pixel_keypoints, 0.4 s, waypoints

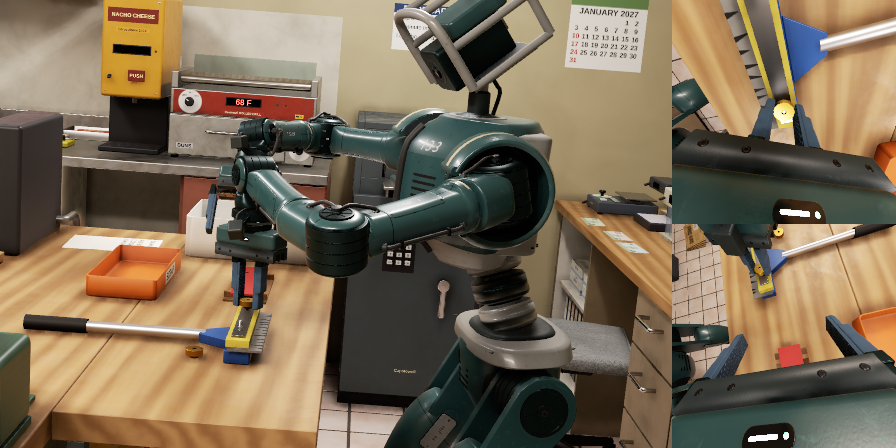R -168 8 1968, -9 85 -52, -100 -8 4, 110. L -145 125 1798, -7 98 18, -89 -15 43, 26. Base. Camera 518, 7 -98 -18

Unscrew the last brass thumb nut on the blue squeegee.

R415423500442509500371501499 L416503501402608497423612503 B500500500
